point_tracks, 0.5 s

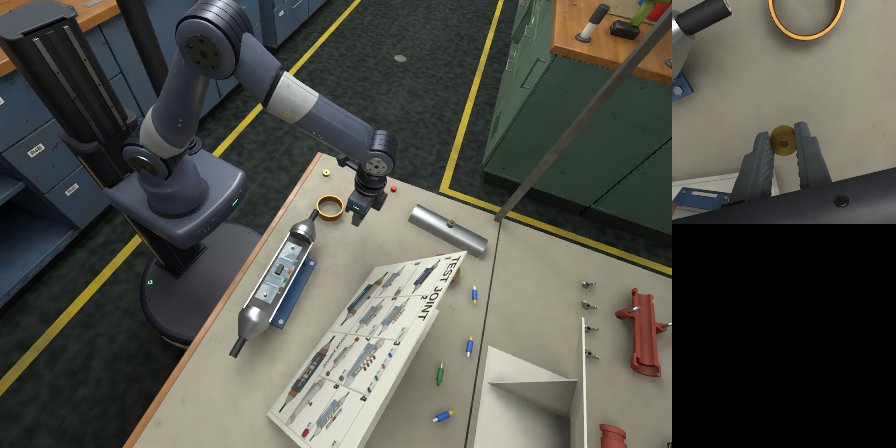R 58 -17 827, -12 55 83, 48 -70 53, 21. Base. Camera 785, 8 -56 -83
0: (367.4, 186.0, 0.728)
1: (354.1, 222.0, 0.816)
2: (361.4, 211.0, 0.838)
base: (0.000, 0.000, 0.000)

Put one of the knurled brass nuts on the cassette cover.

0: (330.1, 203.2, 0.661)
1: (324.4, 240.8, 0.750)
2: (326.8, 228.3, 0.770)
